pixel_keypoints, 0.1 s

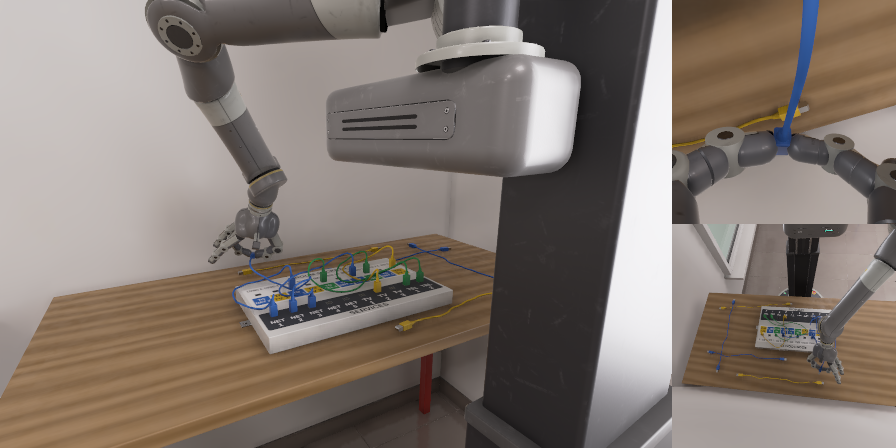R -236 88 1056, -25 72 65, -97 -15 -21, 6, tips 0 -17 157, 30 102 173, 0 13 159, -30 100 175. Base. Camera 404, -1 -97 -23

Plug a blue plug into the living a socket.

R425477493419530478413527482t500516490i500495502m500475484r500500500 B500500500
